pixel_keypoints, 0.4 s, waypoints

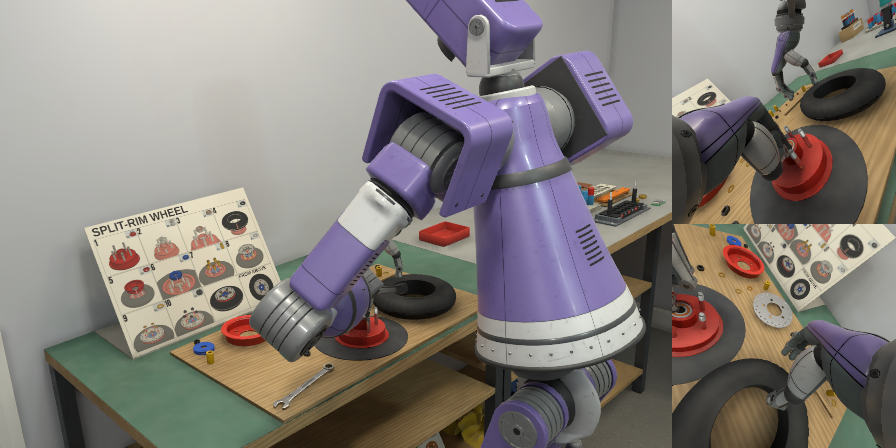R 108 122 1639, 18 95 27, -94 9 31, 65, tips 15 6 124, 21 87 125, 4 87 125, -12 88 121. L 55 194 1475, 8 78 63, 17 61 -78, 0, tips 21 -45 80, 17 -47 124, 6 -44 74, -10 -40 66. Base. Camera 709, -5 -95 -31

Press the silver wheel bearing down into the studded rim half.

R536504501t500500500i500500500m500500500 L521574500525640499523631499t500500500i500498501m500500500r500500500 B500500500
